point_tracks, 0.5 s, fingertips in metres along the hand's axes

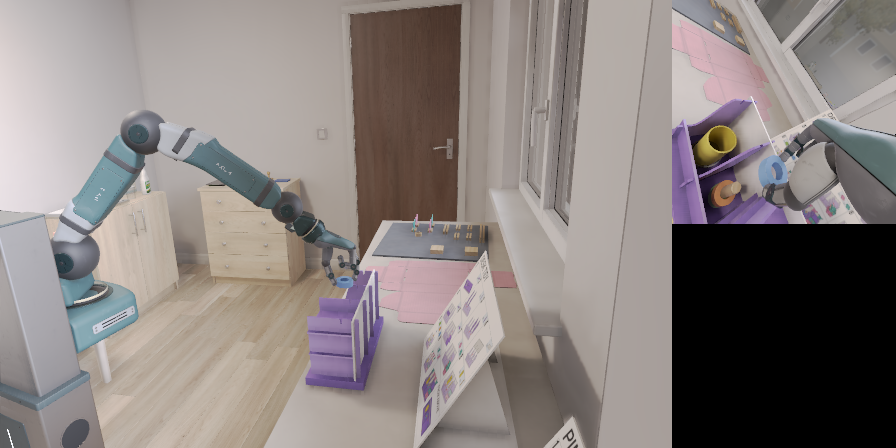R 21 137 1181, 16 97 17, 96 -19 21, 23, tips 16 21 124, 16 73 125, 7 44 63. Base. Camera 669, -5 -96 -28
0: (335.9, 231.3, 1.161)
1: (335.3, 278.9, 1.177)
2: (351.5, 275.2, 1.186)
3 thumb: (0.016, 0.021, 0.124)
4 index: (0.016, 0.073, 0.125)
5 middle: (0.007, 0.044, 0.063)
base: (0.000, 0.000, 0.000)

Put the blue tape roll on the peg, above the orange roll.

0: (339.3, 261.7, 1.181)
1: (341.1, 307.4, 1.199)
2: (351.3, 305.0, 1.205)
3 thumb: (0.017, 0.034, 0.121)
4 index: (0.017, 0.059, 0.122)
